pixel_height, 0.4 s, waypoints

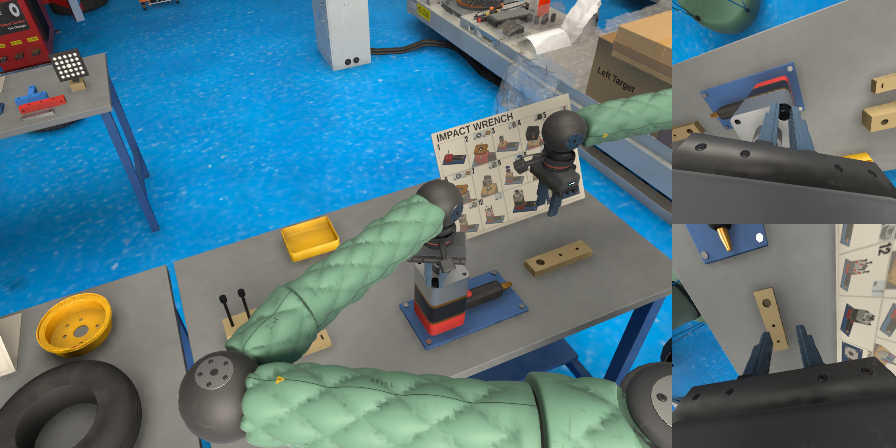R 425 865 973, 0 100 0, -35 0 94, 34. L 129 846 745, 0 100 0, -99 0 16, 15. Camera 1035, -6 67 74, 100 9 0

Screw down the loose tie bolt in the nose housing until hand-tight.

R546205171501500500500 L434278190501545501492
